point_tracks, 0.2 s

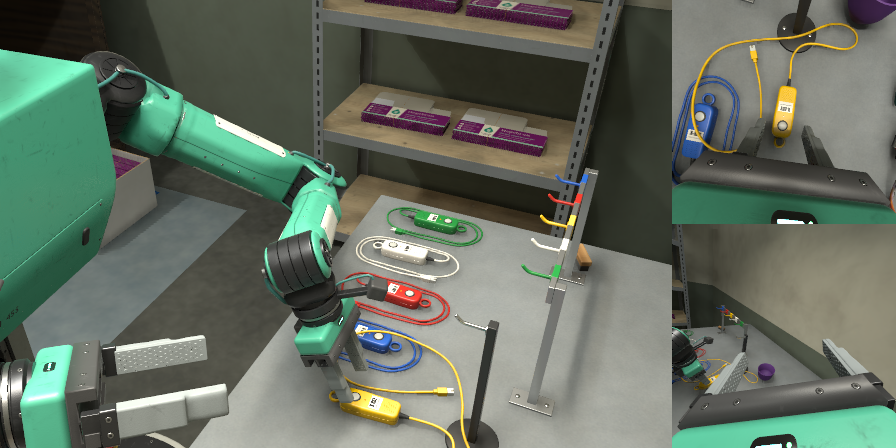R -106 116 527, 95 -11 29, 31 13 -94, 110. L 24 225 986, 36 84 41, -36 53 -77, 54. Camera 805, 1 -82 -57
0: (33.0, 400.9, 0.492)
1: (190.5, 346.8, 0.589)
2: (210.6, 403.7, 0.466)
10: (321.2, 312.9, 0.936)
11: (342.4, 396.0, 0.957)
12: (359.5, 360.1, 1.014)

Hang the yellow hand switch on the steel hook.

0: (32.8, 400.9, 0.492)
1: (190.4, 346.9, 0.589)
2: (210.4, 403.5, 0.466)
10: (330.6, 326.1, 0.947)
11: (351.3, 408.0, 0.968)
12: (367.8, 371.9, 1.025)
